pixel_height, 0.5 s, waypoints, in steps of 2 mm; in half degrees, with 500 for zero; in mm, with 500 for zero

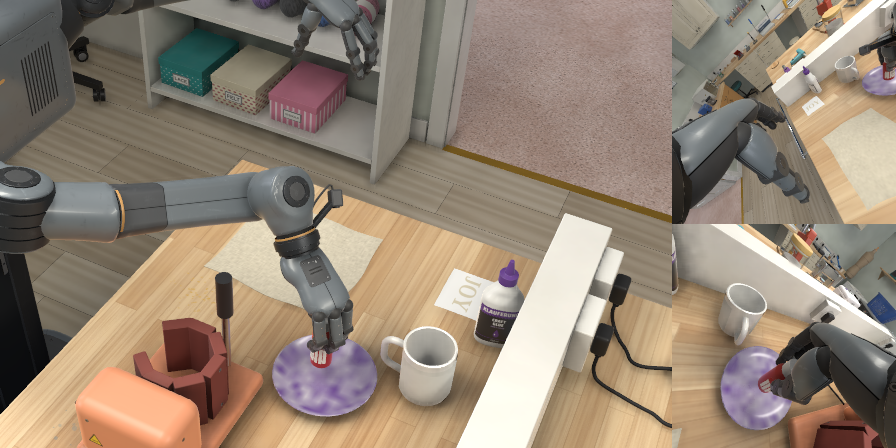R 35 1018 912, 0 100 0, 54 0 -84, 22, tips 17 25 123, 25 63 125, 6 65 124, -13 57 121. L 30 803 1312, 0 100 0, -90 0 44, 96, tips 17 13 122, 29 -106 123, 6 -107 125, -18 -107 121. Camera 1982, 3 66 75, 100 -5 0

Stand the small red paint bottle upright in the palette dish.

R325339473500500499485t502513497i499491497m500496498r500500500 L329058589
